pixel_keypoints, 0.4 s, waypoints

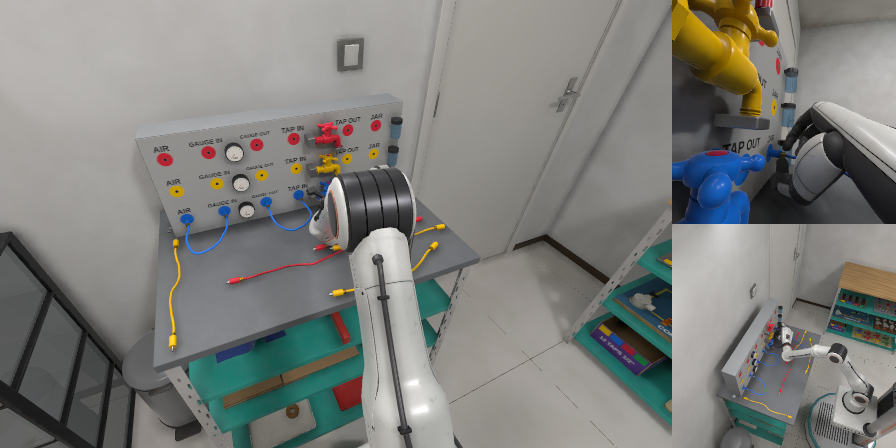R 132 -129 1025, 29 -11 95, 67 -68 -29, 5, tips 25 48 154, 25 86 157, 9 62 100, -14 58 91, -31 56 81. Base. Head -23 38. Camera 586, 0 -78 -62

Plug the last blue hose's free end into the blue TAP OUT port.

R531438463538441466541436469t500501500i500499500m499500504r500499503l501500503 B500500500
